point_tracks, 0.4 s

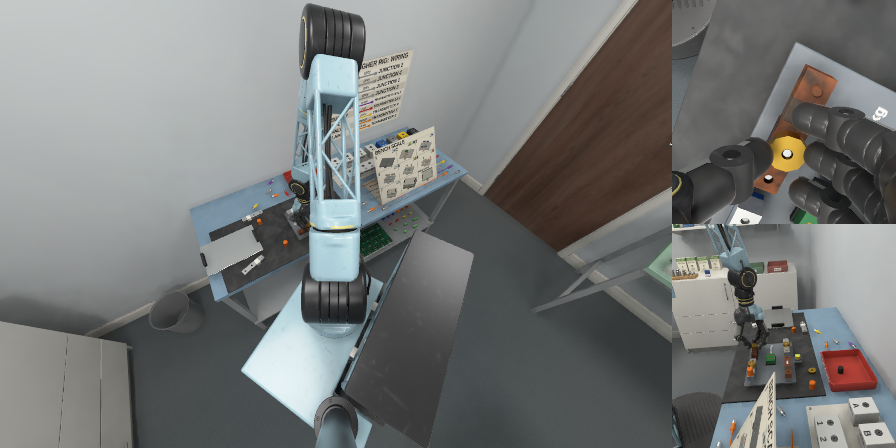R -128 -3 1078, 0 57 82, -80 -49 34, 21, tips 0 -20 175, 30 14 176, 0 24 179, -30 15 176. Base. Camera 967, 0 -57 -82
0: (305.6, 206.6, 0.979)
1: (311.6, 224.4, 1.071)
2: (305.1, 220.3, 1.084)
3: (0.000, -0.020, 0.175)
4: (0.030, 0.014, 0.176)
5: (0.000, 0.024, 0.179)
6: (-0.030, 0.015, 0.176)
base: (0.000, 0.000, 0.000)

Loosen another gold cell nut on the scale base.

0: (305.6, 206.3, 0.981)
1: (311.0, 221.7, 1.081)
2: (305.7, 222.5, 1.078)
3: (0.000, -0.016, 0.175)
4: (0.030, 0.015, 0.177)
5: (0.000, 0.015, 0.176)
